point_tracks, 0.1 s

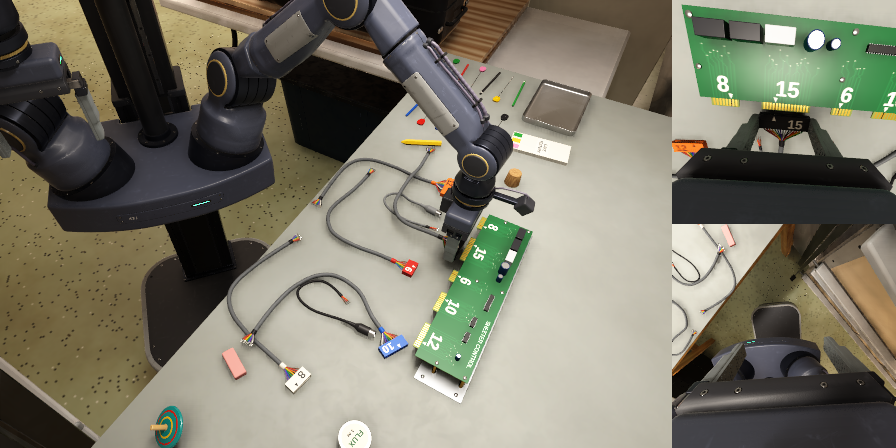R -391 -118 636, 0 65 76, -95 24 -21, 110. L 233 34 894, 0 65 76, -52 65 -56, 67. Camera 739, 0 -65 -76
0: (2.9, 56.2, 0.545)
1: (99.9, 127.7, 0.650)
2: (-2.1, 146.7, 0.623)
10: (469.5, 197.4, 0.803)
11: (447.1, 256.0, 0.870)
12: (464.0, 225.7, 0.918)

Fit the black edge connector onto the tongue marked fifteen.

0: (2.8, 56.4, 0.545)
1: (99.9, 127.9, 0.650)
2: (-2.1, 146.9, 0.622)
10: (470.7, 198.3, 0.801)
11: (449.1, 255.1, 0.871)
12: (464.0, 228.2, 0.914)
